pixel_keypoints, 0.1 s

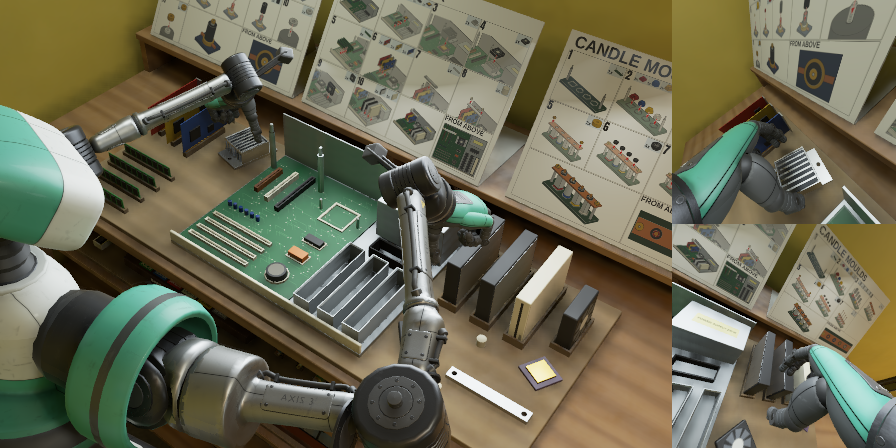R 178 35 1228, 3 72 70, 82 -42 39, 56, tips 15 13 125, 24 83 125, 6 85 125, -10 40 66, -22 39 59. L -183 -197 1610, 17 64 75, 61 54 -59, 79, tips 15 0 124, 24 -94 125, 6 -94 125, -10 -40 66, -22 -39 59. Base. Camera 1026, 0 -74 -68

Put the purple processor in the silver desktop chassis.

R654473478627575481665548477t500498500i500501500m499499500r500500500l500500500 L392283500421368501396336499t500500500i500501500m500500500r500500500l500500500
